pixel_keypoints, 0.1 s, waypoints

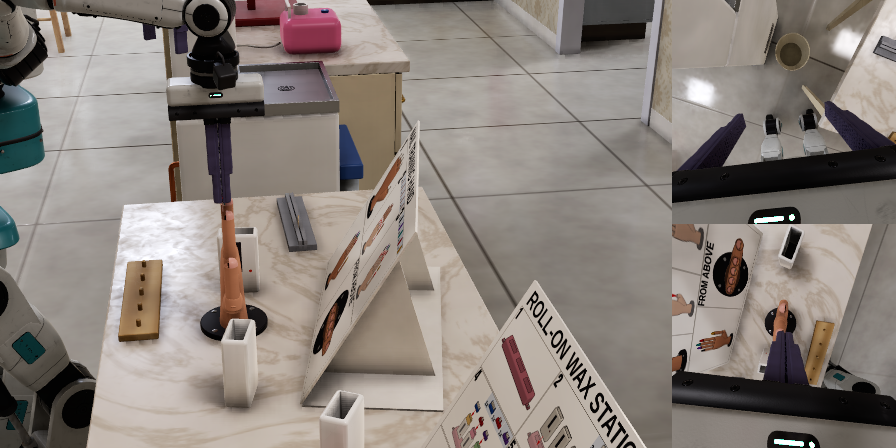R -162 -44 1452, 1 91 42, -99 7 -12, 0. L -347 -373 2077, 1 91 42, 59 33 -74, 128. Base. Camera 802, -1 -91 -42

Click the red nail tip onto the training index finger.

R384345504396463504382465504 L324141500 B500500500
